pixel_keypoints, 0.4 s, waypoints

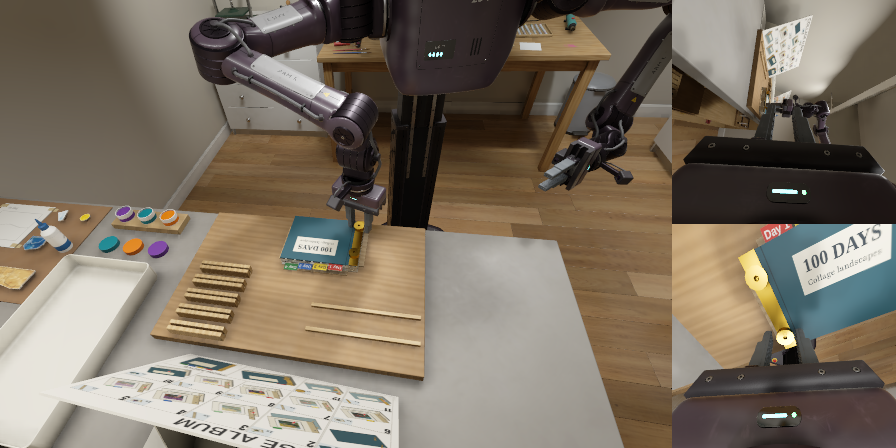R 57 1 805, 8 67 74, -87 -31 37, 32. L 481 -99 761, -85 43 -30, -8 -68 -73, 24. Base. Camera 663, -8 -67 -73

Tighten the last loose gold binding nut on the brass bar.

R521443500533493520513505480 L743404500714422500706444500 B500500500
